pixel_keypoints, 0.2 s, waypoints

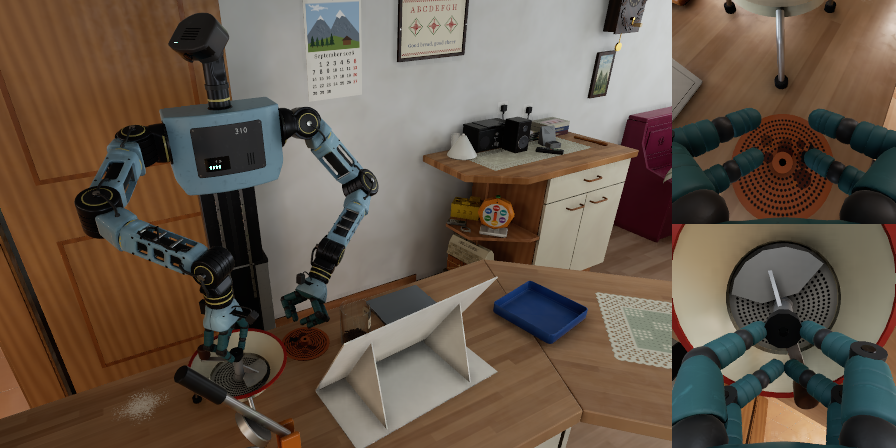R -243 284 1022, 4 89 45, -38 43 -82, 25, tips 18 -21 131, 19 20 131, -19 7 127, -19 -8 127. L -105 273 1207, -41 88 -24, -81 -23 53, 32, tips 19 25 109, 19 -24 109, -19 -24 109, -19 25 109. Base. Camera 1765, -4 -89 -45

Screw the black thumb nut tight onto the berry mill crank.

R390617509403678497391685520t500507498i500486495m500500500r500500500 L479589500454646498467654502t500500500i500500499m500500500r500500500 B500500500
